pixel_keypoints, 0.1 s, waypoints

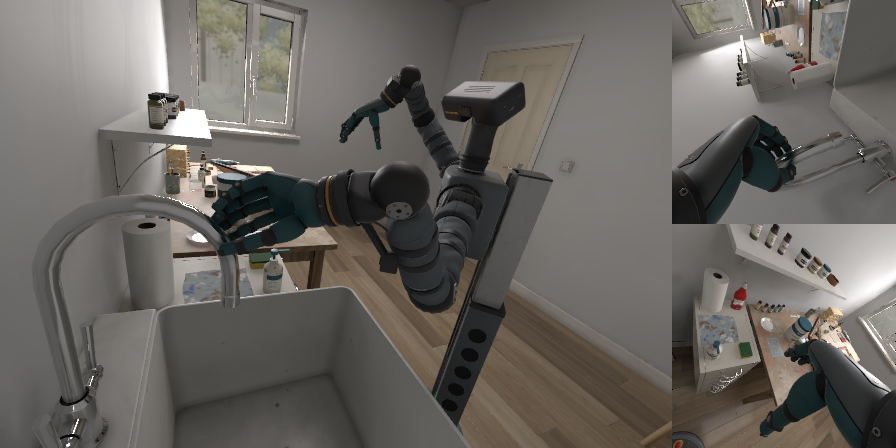R 75 -251 931, -14 92 37, -92 -26 30, 96, tips 15 -12 123, 21 106 124, 4 106 125, -13 107 122, -28 104 102. L -137 22 386, -88 45 -18, 37 39 -84, 19, tips 15 -30 124, 21 -63 126, 4 -64 126, -13 -62 121, -28 -59 110. Camera 1341, 14 -92 -37

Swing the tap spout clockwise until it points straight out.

R530315501541382500506372500 L476464500395536494391514504t500502500i500497500m500498500r500498500l500498500
